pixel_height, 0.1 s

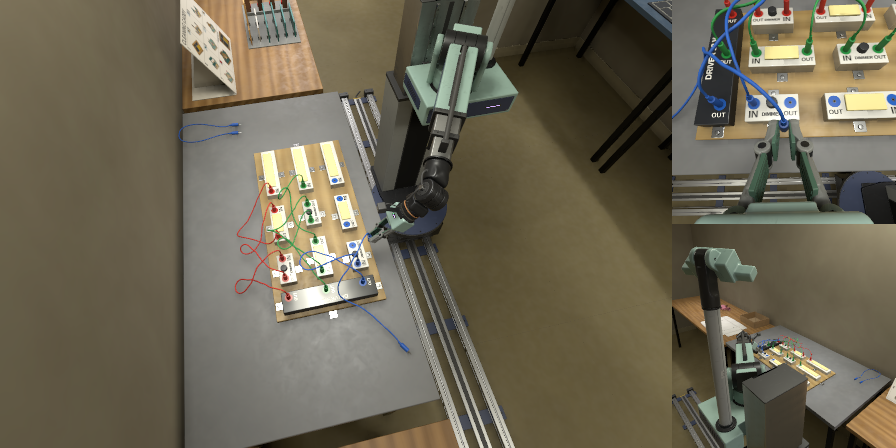R 120 996 561, -64 76 -14, -22 -1 97, 11. Base. Camera 1096, 0 86 52, 100 0 0

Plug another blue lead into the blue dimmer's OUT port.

R366234089497501508489 B500500500
